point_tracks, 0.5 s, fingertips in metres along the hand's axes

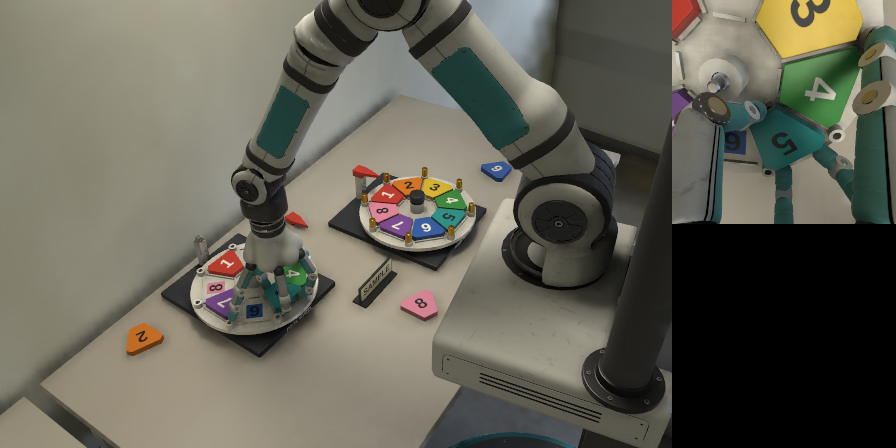R -100 125 1203, 10 79 60, 77 33 -55, 61, tips 0 -39 147, 101 -33 139, 22 31 147, -22 30 147, -94 -31 143. Base. Camera 912, -7 -77 -63
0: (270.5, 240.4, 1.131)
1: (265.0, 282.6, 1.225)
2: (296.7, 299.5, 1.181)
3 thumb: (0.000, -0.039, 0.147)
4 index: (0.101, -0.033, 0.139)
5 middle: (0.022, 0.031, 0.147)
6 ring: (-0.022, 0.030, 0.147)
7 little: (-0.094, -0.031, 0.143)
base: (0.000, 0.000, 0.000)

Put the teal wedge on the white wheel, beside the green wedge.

0: (273.8, 242.1, 1.130)
1: (267.6, 284.1, 1.222)
2: (293.7, 299.3, 1.188)
3 thumb: (0.000, -0.033, 0.145)
4 index: (0.102, -0.033, 0.139)
5 middle: (0.019, 0.026, 0.145)
6 ring: (-0.020, 0.025, 0.146)
